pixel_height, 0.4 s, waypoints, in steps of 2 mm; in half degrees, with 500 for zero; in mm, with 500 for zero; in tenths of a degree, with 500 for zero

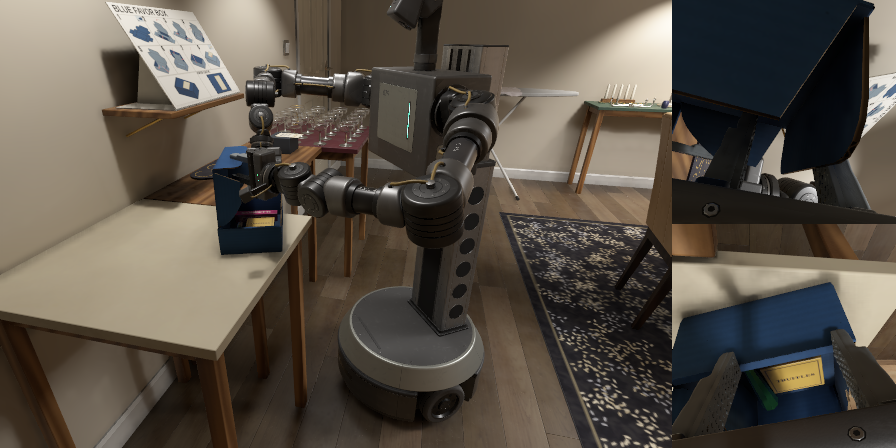R -211 402 1085, 5 89 -45, 99 0 10, 70. L -242 285 929, -77 1 63, -2 -100 0, 40. Base. Camera 1242, 0 43 90, 100 -1 0

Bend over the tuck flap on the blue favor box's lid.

R263192414503500501501 L235178462501500483520 B500500500
